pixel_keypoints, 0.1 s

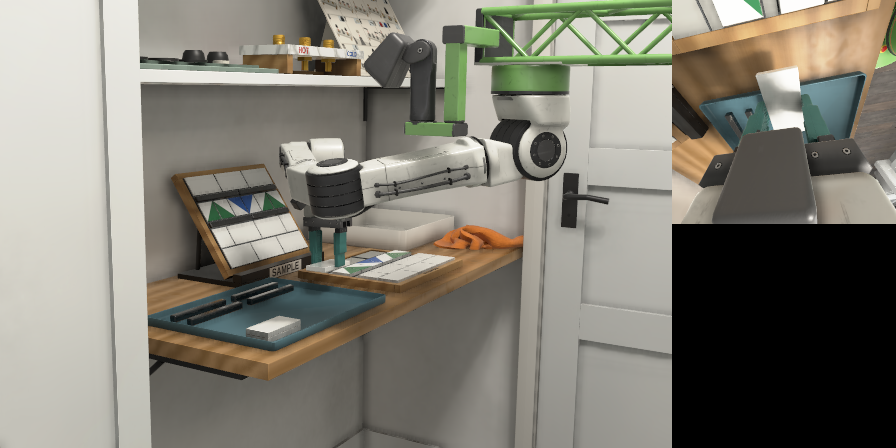R -17 77 1795, 1 99 11, 85 5 -52, 48. Base. Camera 438, 1 -99 -16

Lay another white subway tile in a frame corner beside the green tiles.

R497465529488543527511546530 B500500500
